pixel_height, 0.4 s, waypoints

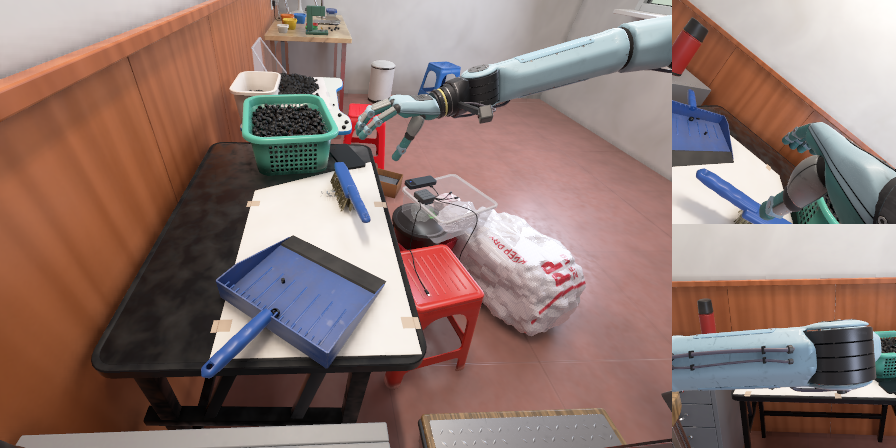R 110 301 636, -56 82 -13, -80 -57 -19, 88, tips 15 -5 125, 21 98 126, 4 98 126, -12 99 122, -28 99 105. Camera 497, 3 64 77, 100 -4 0

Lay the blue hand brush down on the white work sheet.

done
